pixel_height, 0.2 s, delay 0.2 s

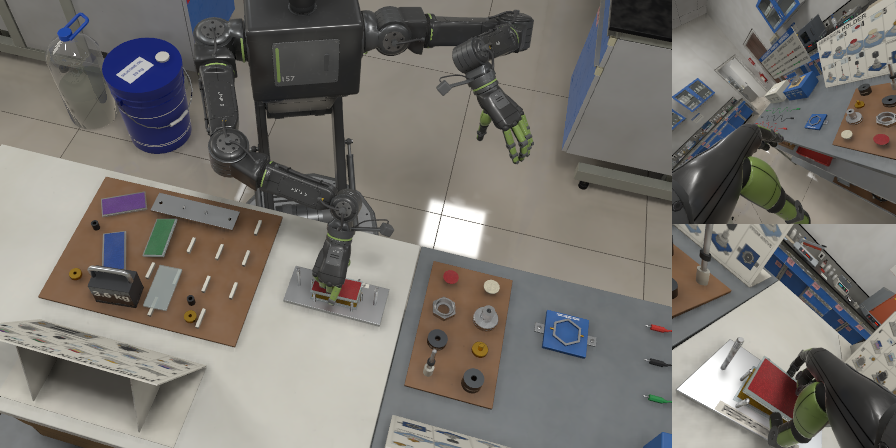R 28 1464 798, -1 100 -1, -28 -1 -96, 35, tips 15 12 113, 15 79 112, 6 45 62, -11 43 56, -22 42 51. L 400 1241 1054, 16 97 -20, -59 26 77, 96, tips 15 12 123, 21 -106 124, 4 -106 125, -13 -107 122, -28 -104 102. Base. Camera 1510, 1 83 56, 100 -2 0

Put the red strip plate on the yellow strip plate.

R336289038500500500485t502520496i503483495m500500500r500500500l501499501 L497146269 B500500500
